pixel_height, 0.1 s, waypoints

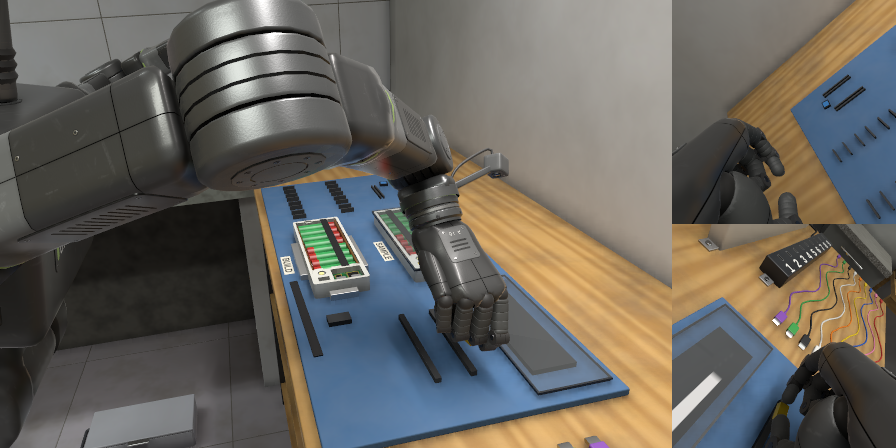R 133 368 478, 0 100 1, 37 1 -93, 5, tips 18 32 106, 18 59 108, 6 44 67, -10 41 60, -22 40 55. L -111 243 1124, 0 100 0, -98 0 -17, 8, tips 17 -30 106, 18 -64 108, 7 -43 74, -9 -40 66, -22 -39 59. Base. Camera 407, -2 41 91, 100 5 0

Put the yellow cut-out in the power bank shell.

R439320048502472502497t500502498i500498499m500500500r501499500l501500500 L290115164500500500499t500500500i500501500m500500499r500500500l500500499 B500500500
